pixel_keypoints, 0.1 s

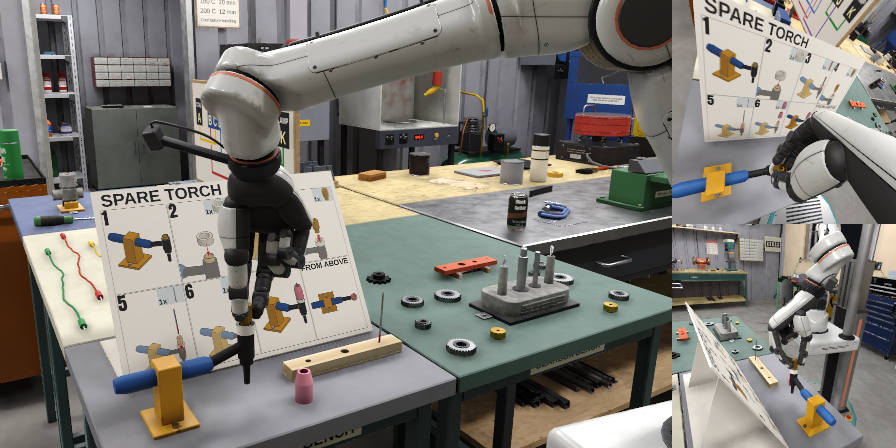R -123 108 833, -7 100 0, 12 1 99, 9, tips 22 50 177, 34 80 178, 8 82 178, -14 60 80, -31 59 73. Base. Camera 459, 1 -97 -25

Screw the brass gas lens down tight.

R424486496405617508414616493t501516495i498493498m500492496r500500500l501500500 B500500500
